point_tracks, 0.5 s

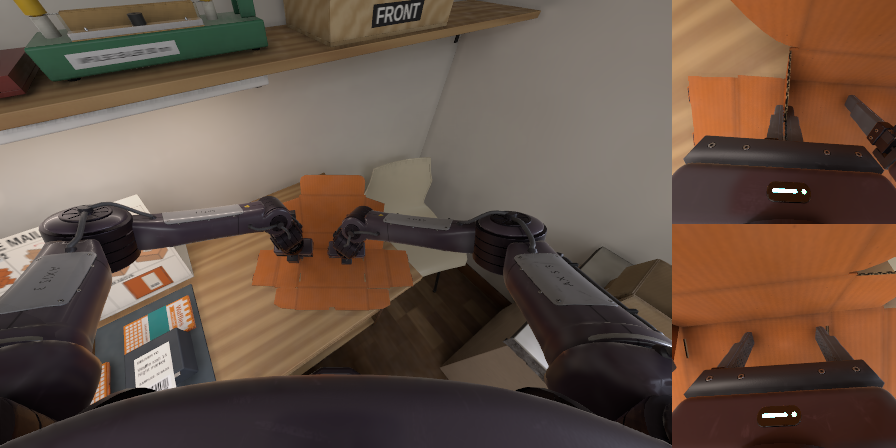R 34 108 795, 1 28 96, 100 1 -1, 90. L -125 107 765, 1 38 93, 100 2 -2, 3. Base. Head 0 52. Camera 708, 0 -62 -78
0: (345.9, 247.6, 0.680)
1: (329.1, 253.2, 0.796)
2: (360.0, 253.7, 0.795)
10: (291.9, 244.2, 0.654)
11: (301.8, 254.3, 0.765)
12: (295.2, 254.2, 0.766)
base: (0.000, 0.000, 0.000)
head: (-0.001, 0.900)

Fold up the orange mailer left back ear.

0: (345.9, 248.7, 0.687)
1: (329.4, 254.2, 0.803)
2: (360.1, 255.0, 0.801)
10: (293.0, 249.8, 0.683)
11: (302.3, 258.9, 0.794)
12: (295.6, 258.8, 0.794)
